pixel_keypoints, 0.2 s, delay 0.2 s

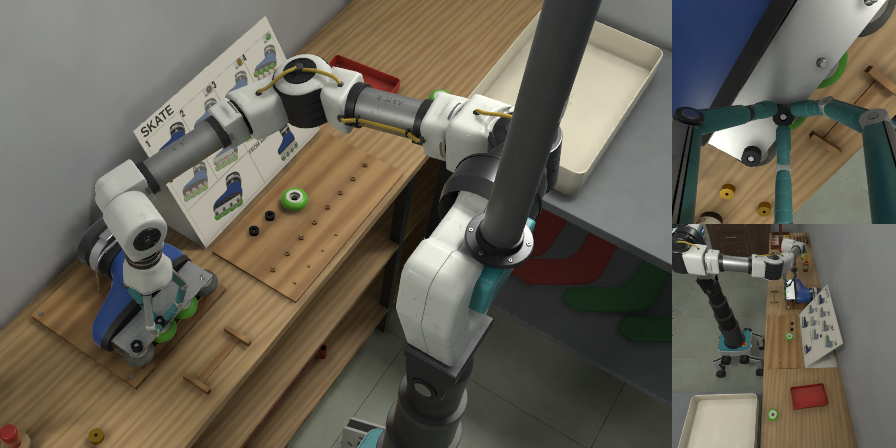R -326 175 1597, -4 60 80, 88 41 -26, 17, tips 0 -14 200, 12 7 199, -14 7 199. Base. Camera 1487, 4 -60 -80

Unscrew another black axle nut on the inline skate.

R315587500319643495329636505t500512496i488492495m514493495 B500500500
